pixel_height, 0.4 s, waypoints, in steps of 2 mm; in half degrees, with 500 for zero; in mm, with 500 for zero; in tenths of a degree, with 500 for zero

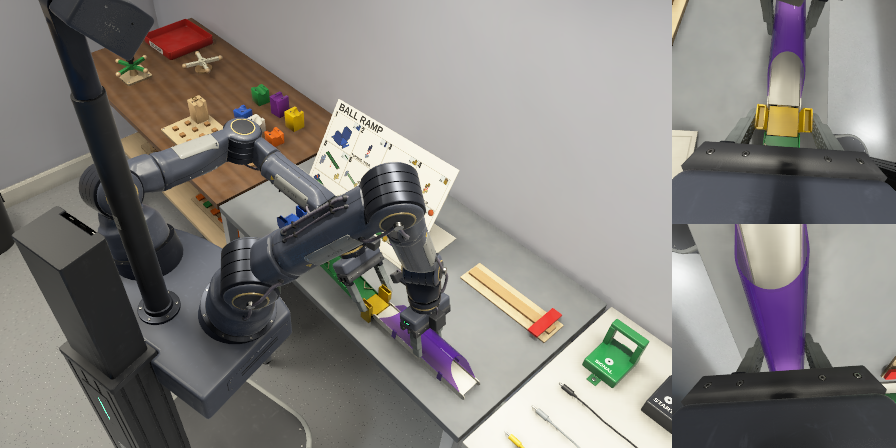R 195 1168 802, 12 98 -14, 75 0 67, 54. L 83 1159 925, 41 79 -46, -75 0 -66, 73. Base. Camera 2015, -1 70 71, 100 1 0

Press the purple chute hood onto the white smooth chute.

R426342423500500500520 L374296428500500500517 B500500500
